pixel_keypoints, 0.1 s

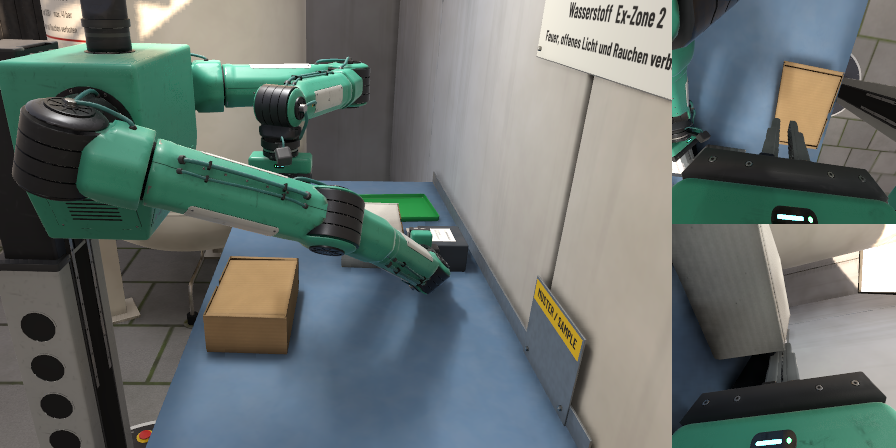R 190 34 1357, -4 -34 94, 4 -94 -34, 0. L -103 -14 1022, -2 92 39, -100 -3 2, 12. Base. Camera 647, 2 -92 -40

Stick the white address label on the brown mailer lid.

R583547500574524500574513500 L444396500 B500500500
